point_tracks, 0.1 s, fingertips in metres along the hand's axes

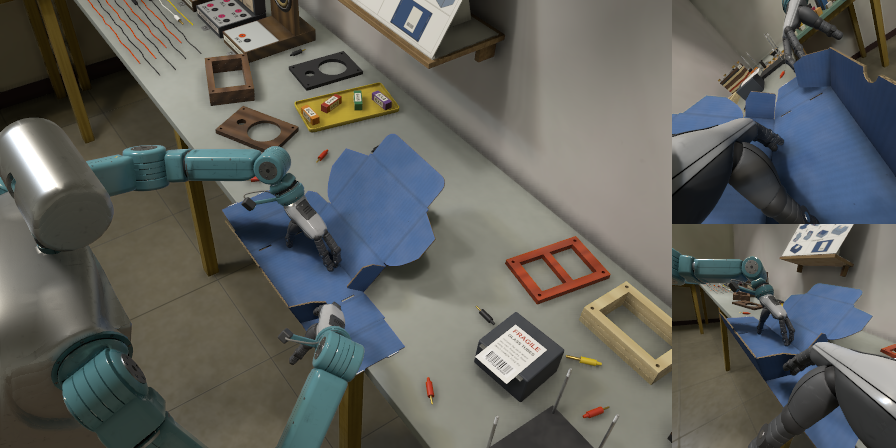R -54 215 1380, -46 40 79, 42 -69 59, 96, tips 15 -13 123, 21 102 125, 4 106 125. L -57 68 1583, 1 74 67, -81 -39 44, 96, tips 15 13 122, 21 -106 124, 4 -106 125. Base. Camera 1969, -1 -70 -71
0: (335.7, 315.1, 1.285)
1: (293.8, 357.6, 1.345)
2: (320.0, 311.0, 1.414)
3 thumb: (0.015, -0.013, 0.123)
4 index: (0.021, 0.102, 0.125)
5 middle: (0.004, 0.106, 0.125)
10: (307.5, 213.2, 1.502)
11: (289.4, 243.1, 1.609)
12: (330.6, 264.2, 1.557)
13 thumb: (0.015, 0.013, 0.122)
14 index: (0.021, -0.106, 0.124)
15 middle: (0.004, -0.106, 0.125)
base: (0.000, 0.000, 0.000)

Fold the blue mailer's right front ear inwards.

0: (338.4, 294.2, 1.314)
1: (301.3, 344.4, 1.363)
2: (318.4, 297.8, 1.440)
4 index: (0.021, 0.106, 0.124)
5 middle: (0.004, 0.107, 0.125)
10: (307.6, 217.9, 1.514)
11: (290.2, 247.9, 1.618)
12: (328.3, 268.2, 1.570)
13 thumb: (0.010, 0.006, 0.123)
15 middle: (0.006, -0.103, 0.127)
